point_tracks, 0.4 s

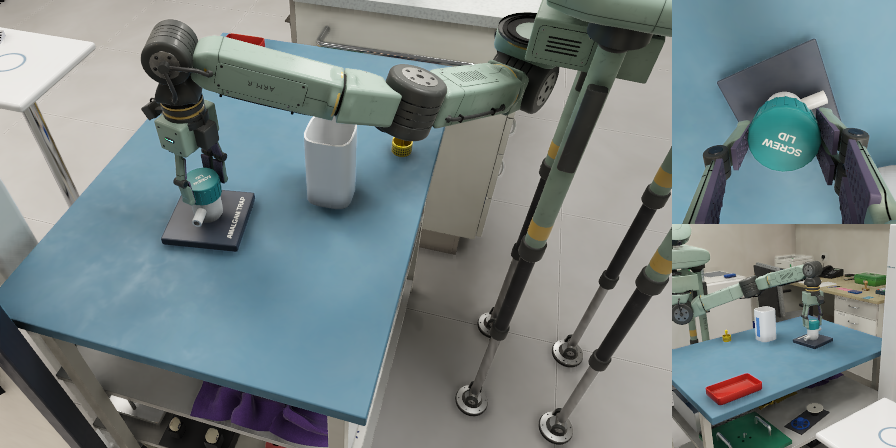R -230 -70 962, 0 69 73, 50 -63 59, 59. Base. Camera 748, 0 -69 -73
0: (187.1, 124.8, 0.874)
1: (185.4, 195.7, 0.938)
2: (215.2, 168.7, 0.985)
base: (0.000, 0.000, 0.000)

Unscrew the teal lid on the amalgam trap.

0: (186.6, 126.1, 0.875)
1: (204.9, 196.0, 0.941)
2: (196.0, 170.0, 0.985)
